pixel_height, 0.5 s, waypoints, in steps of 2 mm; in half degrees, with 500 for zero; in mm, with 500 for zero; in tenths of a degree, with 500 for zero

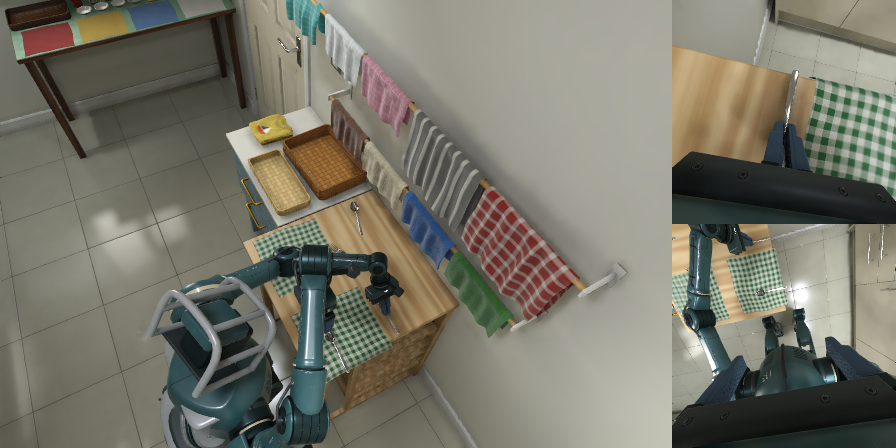R -15 988 475, 0 100 0, 48 0 -88, 110. L 225 1478 699, 21 91 -37, -88 1 -48, 5. Base. Camera 1510, 3 81 59, 100 -3 0

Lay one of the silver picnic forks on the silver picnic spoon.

R314306261 L365319035500500500499 B500500500
